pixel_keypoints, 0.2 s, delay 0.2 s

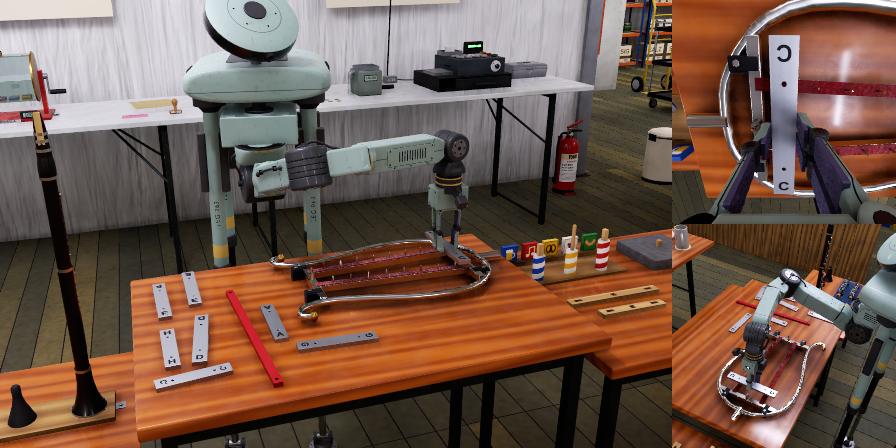R 276 43 1686, 2 94 35, -96 12 -26, 29. Base. Camera 719, -2 -94 -35

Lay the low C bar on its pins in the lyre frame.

R609457502615525501602527502 B500500500
